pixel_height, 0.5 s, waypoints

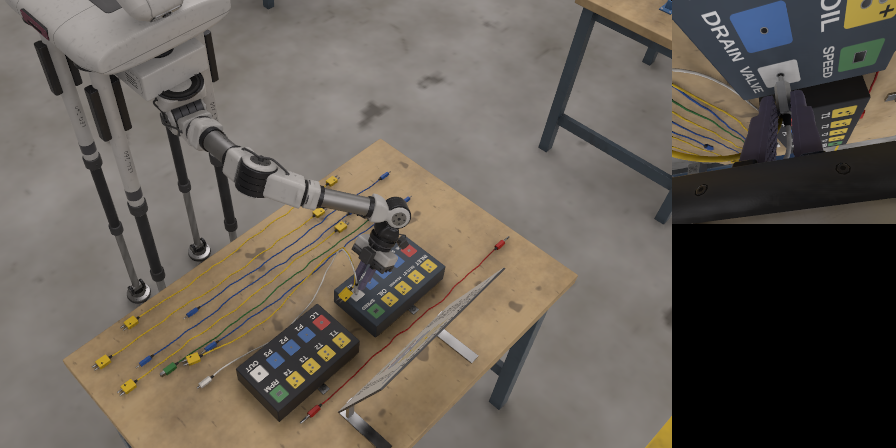R 81 1546 1077, -40 83 -39, 69 0 -72, 14. Base. Camera 1649, 1 77 64, 100 -1 0

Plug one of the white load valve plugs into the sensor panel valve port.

R358287080500500500486 B500500500
